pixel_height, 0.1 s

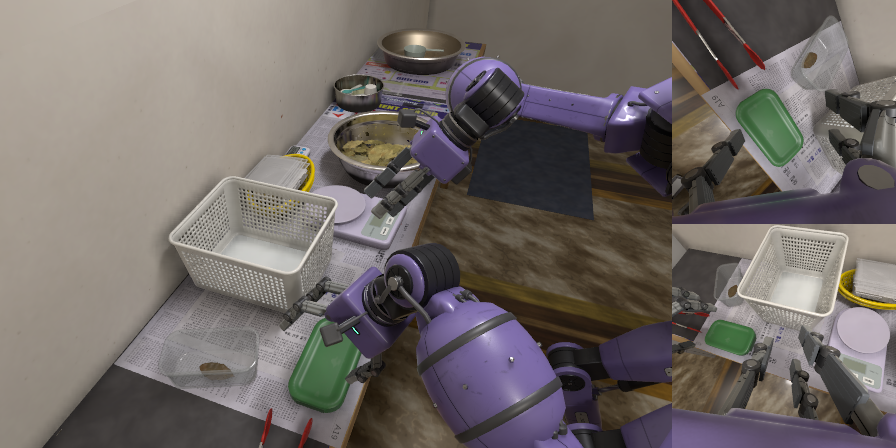R 81 506 654, -62 78 -2, 21 20 96, 33. L -23 609 426, -48 85 21, -66 -51 55, 115. Camera 722, -1 65 76, 100 1 0

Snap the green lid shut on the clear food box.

R398187218499503496500 L325340100491491488500
